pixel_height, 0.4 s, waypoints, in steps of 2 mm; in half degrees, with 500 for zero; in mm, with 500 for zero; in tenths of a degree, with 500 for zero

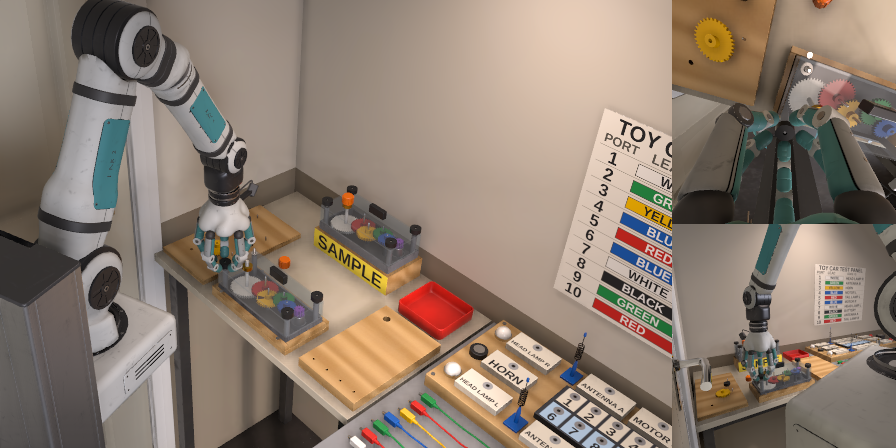R -155 1033 1321, 0 100 0, 12 0 -99, 31, tips 0 -23 146, 23 -7 147, 14 19 146, -14 19 147, -22 -7 146. Base. Camera 1928, 4 58 82, 100 -7 0

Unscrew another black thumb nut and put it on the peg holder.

R224259447500546500501t500500500i500500500m500500500r500500500l500500500
